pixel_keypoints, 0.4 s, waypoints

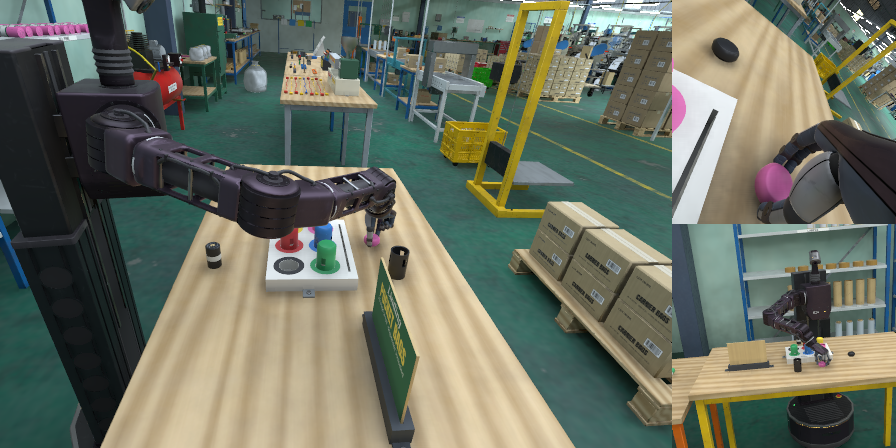R 91 32 918, -6 87 48, 33 -44 84, 37, tips 12 12 105, 20 60 106, 5 61 105, -8 34 55, -18 33 50. Base. Camera 1343, 7 -87 -48

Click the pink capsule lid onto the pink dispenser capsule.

R536434485528507494532497478t501518497i499494499m500492498r500500497l501500498 B500500500
